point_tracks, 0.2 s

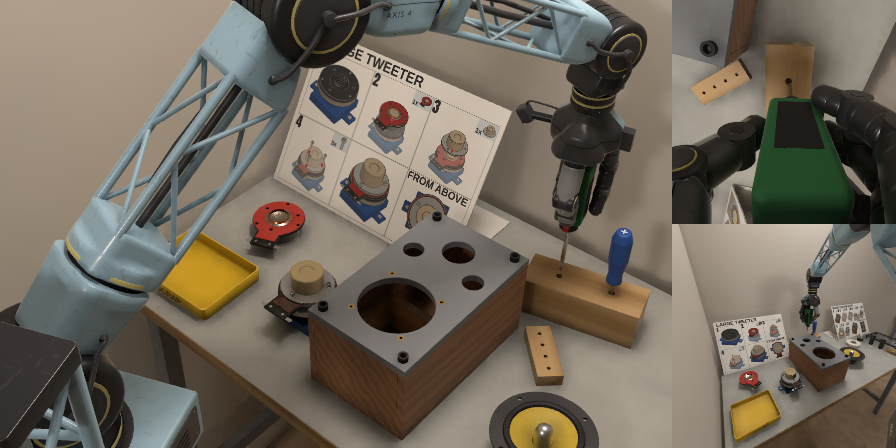R 355 -31 1420, 2 76 65, 49 -57 66, 36, tips 0 -23 177, 30 30 181, 0 36 179, -30 17 178. Camera 1125, -2 -76 -65
0: (584.6, 136.6, 1.342)
1: (566.3, 212.9, 1.402)
2: (578.4, 192.1, 1.438)
3: (0.000, -0.023, 0.177)
4: (0.030, 0.030, 0.181)
5: (0.000, 0.036, 0.179)
6: (-0.030, 0.017, 0.178)

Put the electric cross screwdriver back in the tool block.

0: (584.0, 140.3, 1.346)
1: (567.5, 213.2, 1.411)
2: (576.3, 198.0, 1.437)
3: (0.000, -0.003, 0.170)
4: (0.030, 0.015, 0.177)
5: (0.000, 0.015, 0.173)
